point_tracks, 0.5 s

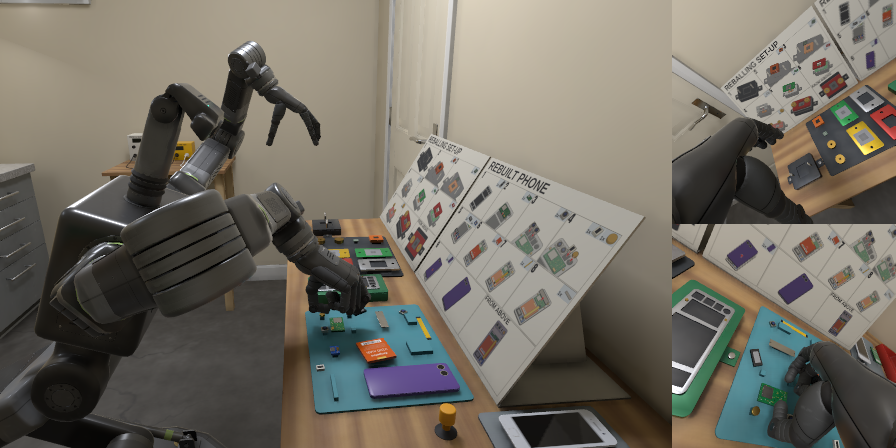R 3 162 769, 0 95 31, 99 3 -10, 14, tips 17 27 107, 17 67 108, 6 43 74, -10 40 66, -21 39 59. L -110 -212 1116, 0 95 31, -99 4 -12, 96, tips 15 12 123, 21 -106 124, 4 -106 125, -13 -107 122, -28 -104 102. Base. Camera 419, 0 -95 -31
0: (336.6, 251.8, 0.731)
1: (327.1, 314.5, 0.770)
2: (346.1, 315.6, 0.767)
3: (0.017, 0.027, 0.107)
4: (0.017, 0.067, 0.108)
5: (0.006, 0.043, 0.074)
6: (-0.010, 0.040, 0.066)
7: (-0.021, 0.039, 0.059)
10: (290.5, 91.1, 1.079)
11: (269.0, 140.4, 1.109)
12: (314.5, 139.8, 1.123)
13: (0.015, 0.012, 0.123)
14: (0.021, -0.106, 0.124)
15: (0.004, -0.106, 0.125)
16: (-0.013, -0.107, 0.122)
17: (-0.028, -0.104, 0.102)
base: (0.000, 0.000, 0.000)

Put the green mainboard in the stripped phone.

0: (336.2, 258.5, 0.734)
1: (326.3, 321.6, 0.770)
2: (345.9, 320.7, 0.773)
3: (0.017, 0.026, 0.107)
4: (0.017, 0.068, 0.108)
5: (0.006, 0.044, 0.074)
6: (-0.010, 0.040, 0.067)
7: (-0.021, 0.040, 0.059)
10: (290.5, 91.2, 1.079)
11: (269.0, 140.5, 1.109)
12: (314.5, 139.8, 1.123)
